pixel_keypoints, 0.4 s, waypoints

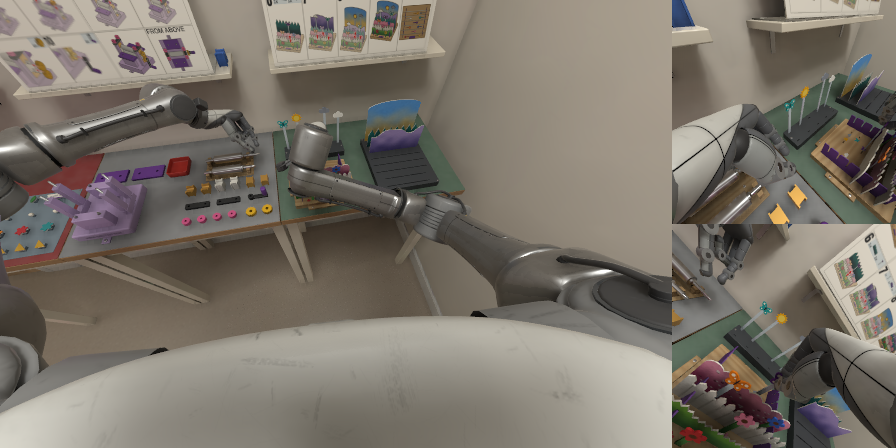R -47 -211 679, 21 22 95, -22 -94 26, 0, tips 18 47 133, 18 58 136, 7 49 68, -11 46 60. L -261 -248 704, 49 60 63, -23 79 -56, 4, tips 16 -36 135, 17 -65 135, 7 -47 80, -11 -44 71. Base. Camera 620, 0 -50 -86

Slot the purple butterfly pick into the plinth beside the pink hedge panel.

R471361505t504538477i510456470m500500500r500499501 L386329501416383505417379497t500500500i499500500m500500500r500500500 B500500500
